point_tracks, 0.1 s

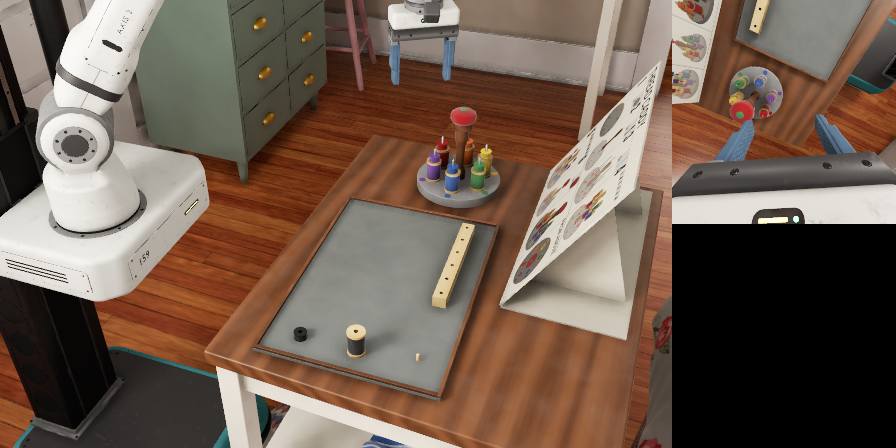R 148 -261 1288, 3 80 60, -99 10 -8, 79. Base. Camera 1595, -3 -80 -60
0: (422.8, 5.8, 1.216)
1: (448.1, 70.6, 1.292)
2: (391.9, 75.5, 1.284)
base: (0.000, 0.000, 0.000)

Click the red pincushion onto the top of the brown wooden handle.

0: (415.8, 9.3, 1.216)
1: (441.1, 74.2, 1.293)
2: (384.9, 78.7, 1.284)
